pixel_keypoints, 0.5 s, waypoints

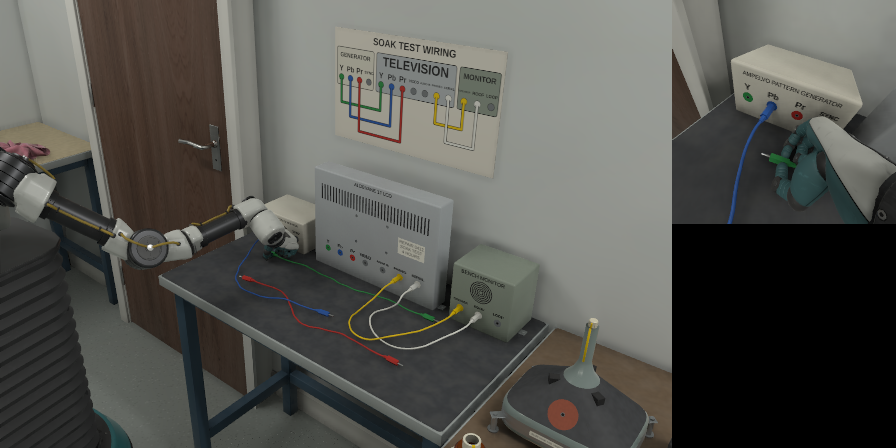R -183 95 1888, -31 68 66, 63 -38 68, 1, tips 19 33 106, 20 55 107, 6 43 71, -10 40 63, -21 40 57. Base. Camera 1703, 0 -90 -44

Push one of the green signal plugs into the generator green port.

R446497496435541497437538494t503524486i504479485m500500495r500500495l500500496 B500500500
